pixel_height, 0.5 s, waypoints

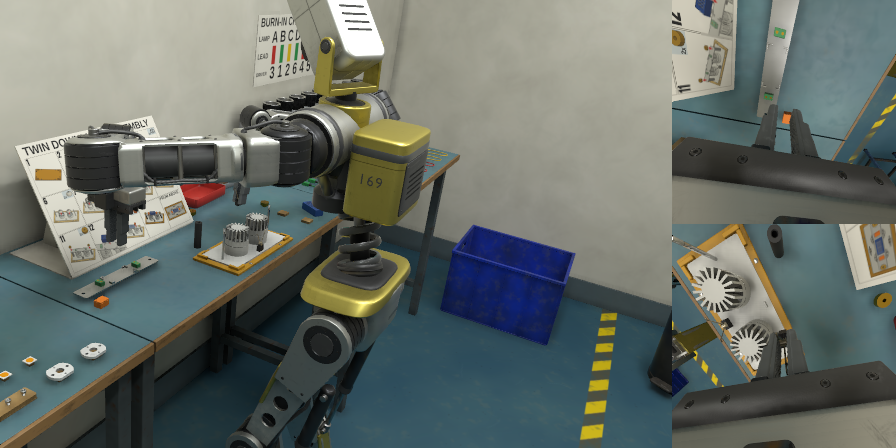R -173 603 1538, -10 99 -12, -78 -1 62, 9. L -382 590 1203, 0 100 0, 90 0 -43, 17. Base. Camera 713, 5 38 92, 99 -13 0

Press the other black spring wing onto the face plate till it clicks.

R232222062500474500491 L116236124501499499500 B500500500
